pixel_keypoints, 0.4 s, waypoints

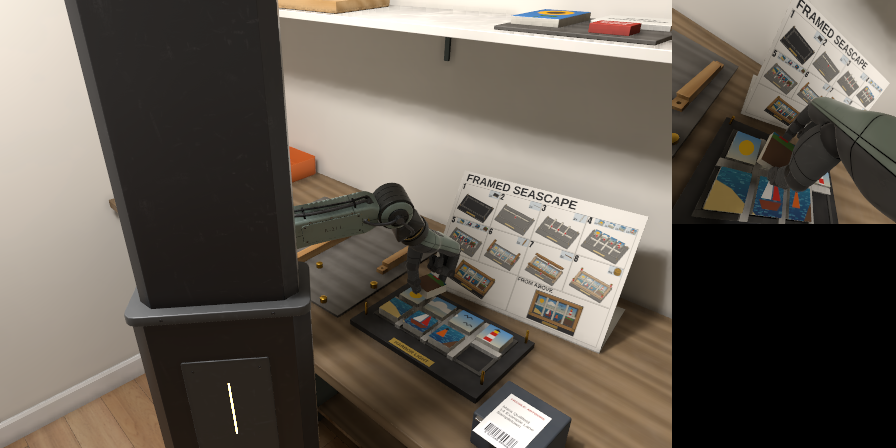R 211 129 1183, 3 88 47, 87 -25 43, 33, tips 19 21 149, 19 91 150, 8 54 76, -14 51 67. Base. Camera 782, -3 -88 -47

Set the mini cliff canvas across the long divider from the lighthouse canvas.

R632574405621652409632641409t501510499i501490499m500500500r500500500 B500500500
